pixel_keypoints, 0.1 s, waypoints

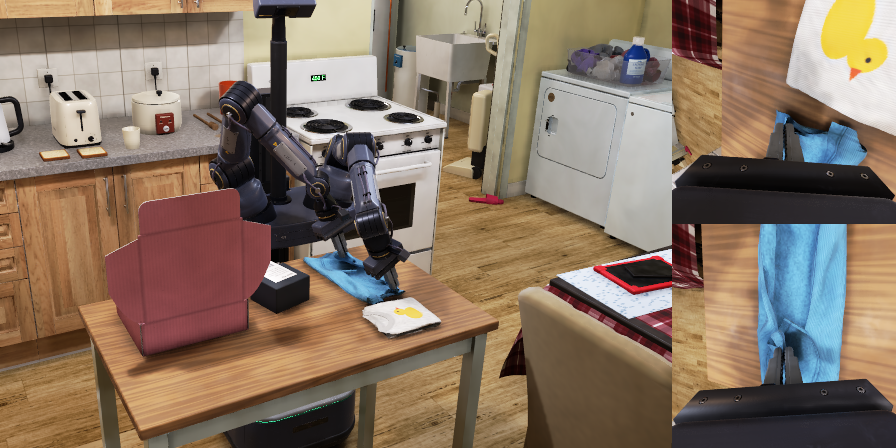R 21 83 2106, 32 86 39, -74 48 -47, 3. L 158 163 1978, 31 73 61, -71 60 -36, 3. Base. Camera 943, 3 -92 -38

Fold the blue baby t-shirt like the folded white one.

R488496498503546497500550499 L540548496552594499555588497 B500500500
